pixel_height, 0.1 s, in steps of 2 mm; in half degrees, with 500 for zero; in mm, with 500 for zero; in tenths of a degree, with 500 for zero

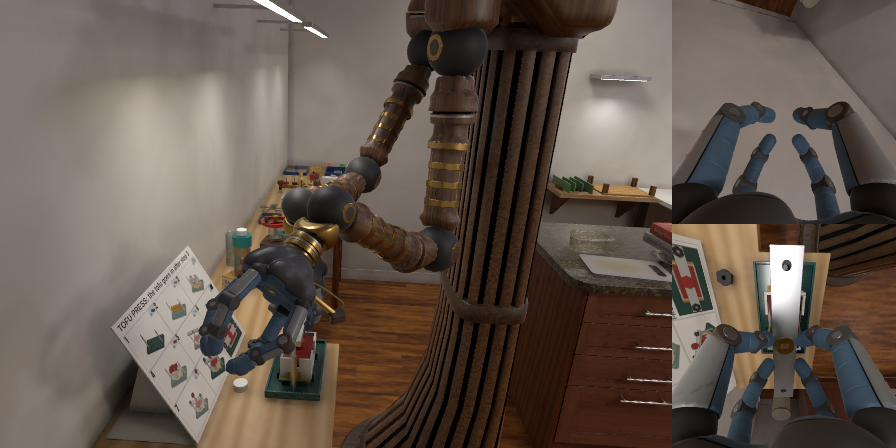R -66 596 1025, 0 100 0, 68 0 -73, 44, tips 0 -32 178, 33 2 178, 2 32 177, -31 -2 177. L -136 400 583, -49 56 -66, 83 7 -56, 42, tips 0 31 179, 30 0 179, 0 -31 179, -31 0 179. Base. Camera 1659, 1 33 95, 100 -4 0

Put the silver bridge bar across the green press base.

R298317530500500500485t502513494i482487491m487485493r514512493 L227352630500500500499t500500499m500500500r500500500 B500500500
